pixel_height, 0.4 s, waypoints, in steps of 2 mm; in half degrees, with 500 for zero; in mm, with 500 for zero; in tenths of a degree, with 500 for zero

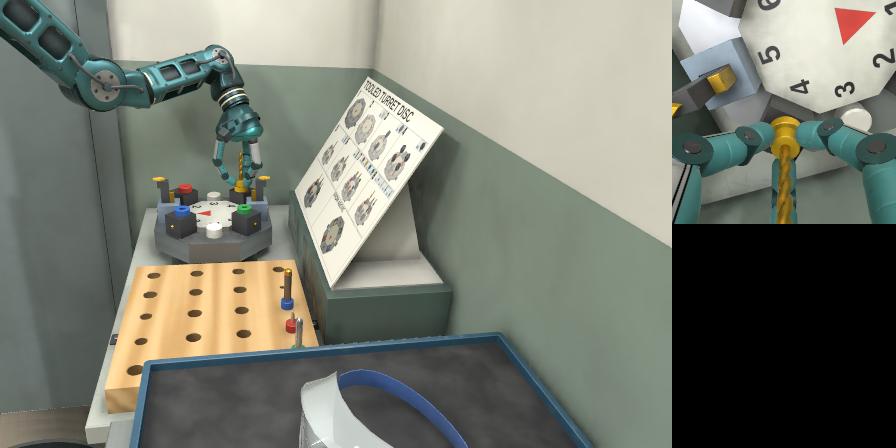R -183 406 1095, 2 100 0, -78 2 63, 20, tips 0 -17 153, 16 9 152, -16 9 153. Base. Camera 1387, 3 42 91, 100 -6 0

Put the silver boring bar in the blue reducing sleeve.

R243147526501500501510t500494500i503502499m497502499 B500500500
